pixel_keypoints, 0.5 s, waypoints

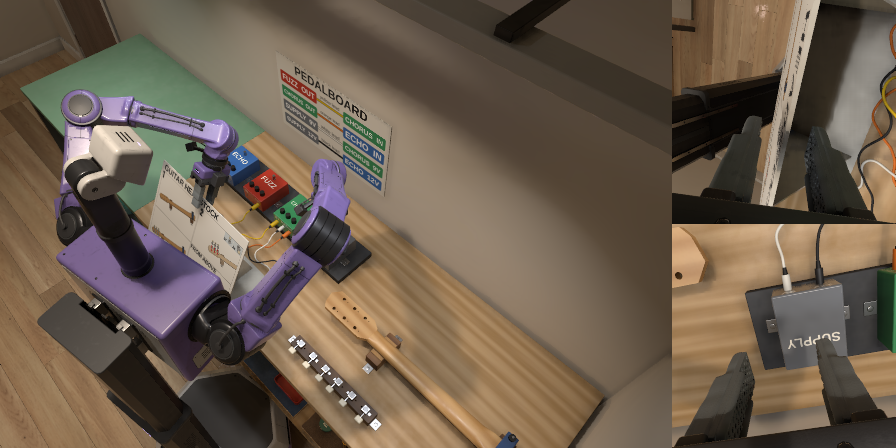R -17 4 1419, 1 60 80, -69 -58 43, 50. L -380 -65 1440, -35 80 49, 63 -18 76, 36. Base. Camera 2214, -1 -60 -80

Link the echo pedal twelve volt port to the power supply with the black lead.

R492460500 L376414503369468493364469512 B500500500
